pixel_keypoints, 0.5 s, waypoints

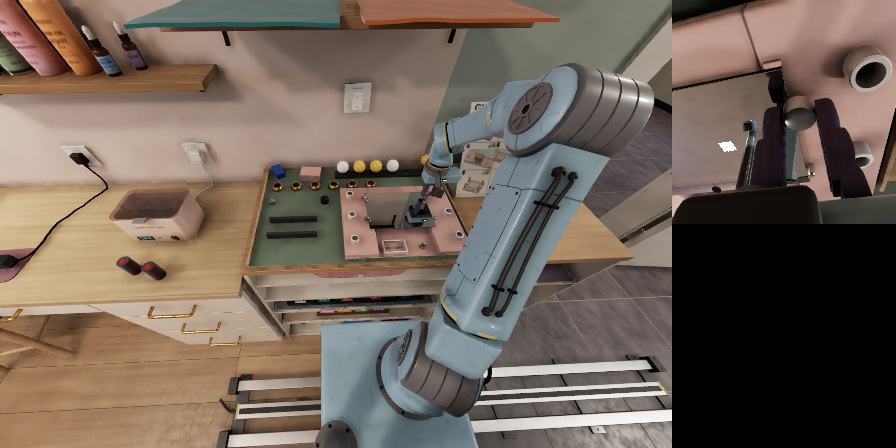R 292 -103 734, -1 62 79, 100 -3 3, 21. Base. Camera 577, 0 -62 -78

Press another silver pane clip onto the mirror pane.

R600410511584455510590454509
